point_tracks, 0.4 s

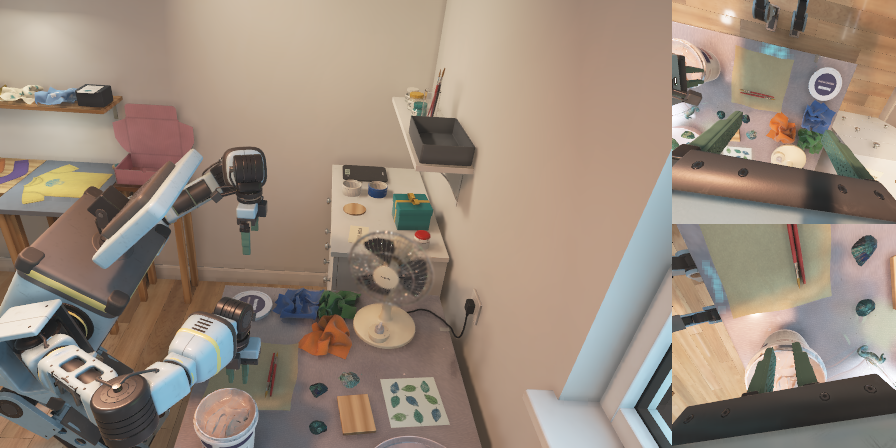R -245 385 1201, -5 85 52, 100 6 0, 24. L -233 38 1307, -6 86 51, 3 -51 86, 110. Base. Camera 1129, 6 -85 -52
0: (234.7, 341.7, 1.138)
1: (228.5, 375.9, 1.201)
2: (246.0, 376.9, 1.201)
10: (248.3, 198.2, 1.246)
11: (253.9, 224.7, 1.363)
12: (245.3, 250.4, 1.252)
base: (0.000, 0.000, 0.000)

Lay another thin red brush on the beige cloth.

0: (211.3, 367.1, 1.061)
1: (205.6, 402.2, 1.123)
2: (224.3, 403.5, 1.123)
10: (248.3, 198.2, 1.245)
11: (253.9, 224.6, 1.363)
12: (245.2, 250.3, 1.252)
